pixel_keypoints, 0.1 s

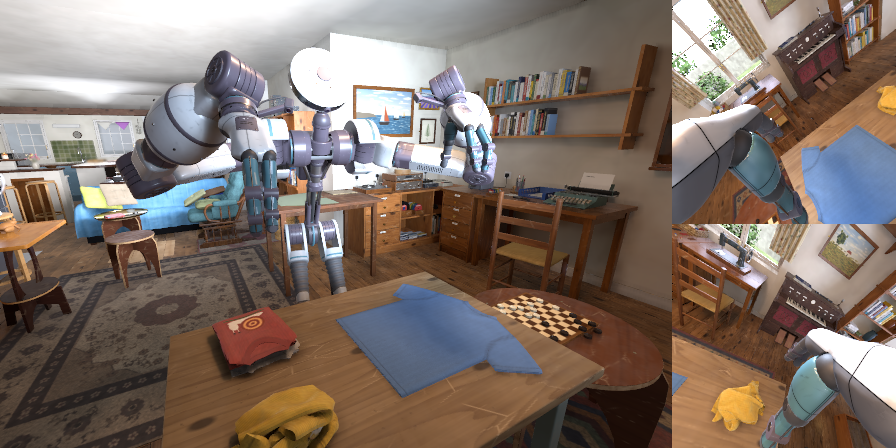R -127 -20 515, 2 96 27, 31 25 -92, 119, tips 21 -14 152, 30 130 154, 6 130 155. L 349 -169 842, 1 96 27, -31 -25 92, 119, tips 22 14 152, 30 -130 154, 6 -130 154. Base. Camera 1308, -2 -96 -27

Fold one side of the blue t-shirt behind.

R420373499 L627342499 B459500500
